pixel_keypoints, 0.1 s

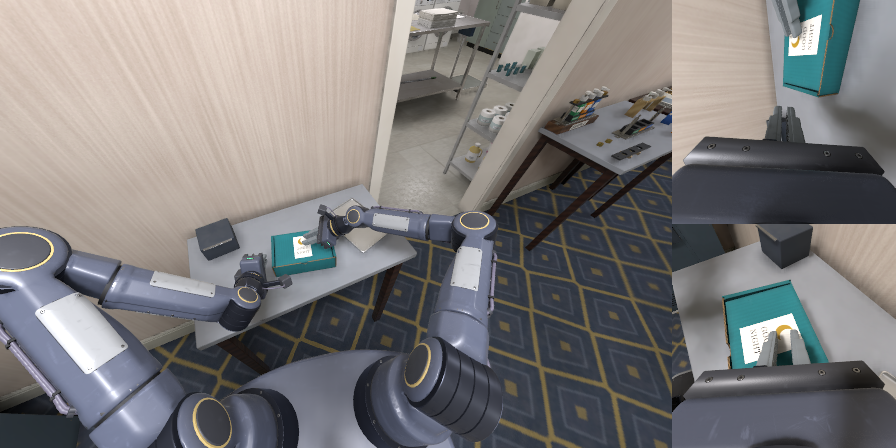R -105 55 870, -79 34 51, 5 -79 61, 18. L -215 105 716, -7 -31 95, 5 95 31, 6. Base. Head -12 50. Camera 790, 0 -64 -77

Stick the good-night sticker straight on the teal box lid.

R498514481471537483473524483 L416584500427560502426544498 B500500500
